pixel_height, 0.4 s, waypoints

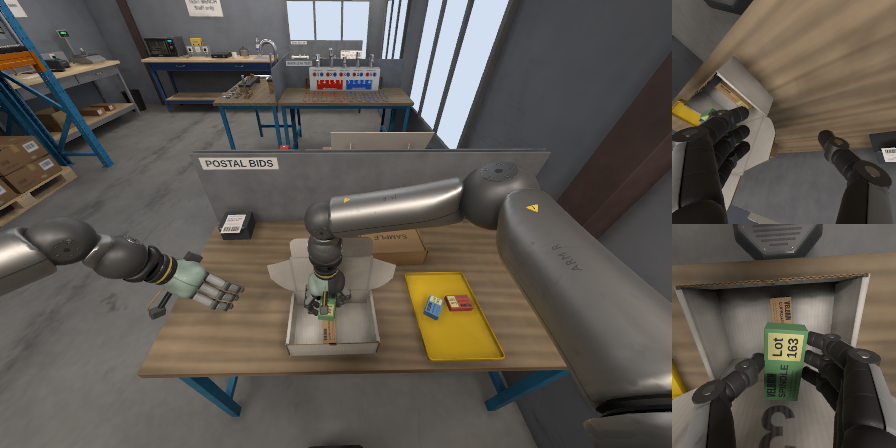R -21 610 351, 0 100 0, -100 0 -5, 41, tips 0 -30 145, 23 32 147, 0 29 146, -23 26 146. L -288 532 348, 42 86 29, -77 16 62, 79, tips 0 49 145, 23 -48 146, 0 -48 146, -23 -48 147. Base. Camera 748, 0 67 75, 100 0 0

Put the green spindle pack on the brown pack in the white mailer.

R328306119500500501485t500513497i500488498m500493499r500497499 L223287216500500500501t500500500i500500500m500500500r500500500 B500500500
